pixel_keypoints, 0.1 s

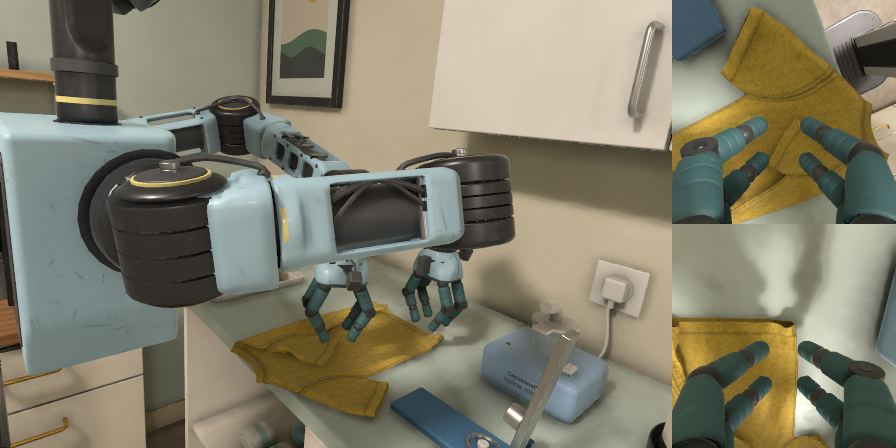R 174 170 798, -8 97 25, 63 24 -73, 24, tips 19 -20 132, 19 20 131, -19 20 131, -19 -20 131. L 0 166 694, -8 97 25, -98 -3 -20, 28, tips 19 22 131, 19 -22 131, -19 -22 131, -19 22 131. Base. Camera 1288, 8 -97 -25

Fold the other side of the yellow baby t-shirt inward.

R601547506585633503601645508t500500500i500500500m500500500r500500500 L516560463495668470526671458t500500500r500500500 B500500500
